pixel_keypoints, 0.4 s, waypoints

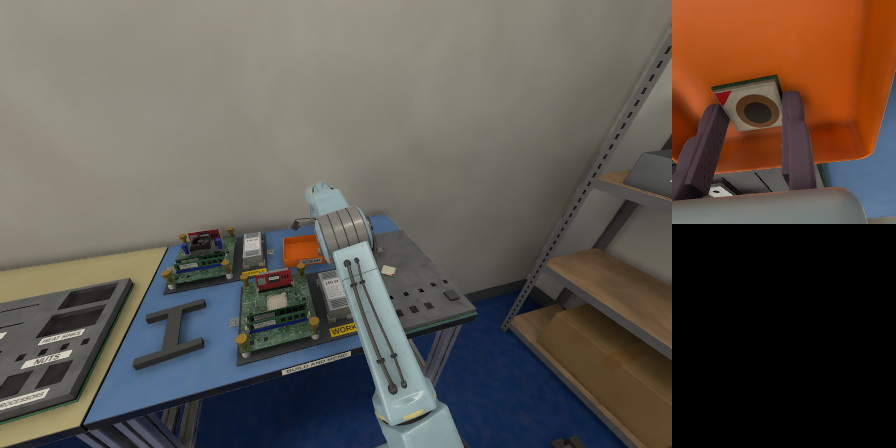R -48 77 875, 0 85 53, -21 -52 83, 41. Camera 528, 0 -85 -53

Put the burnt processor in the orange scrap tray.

R485487500487540492484521507
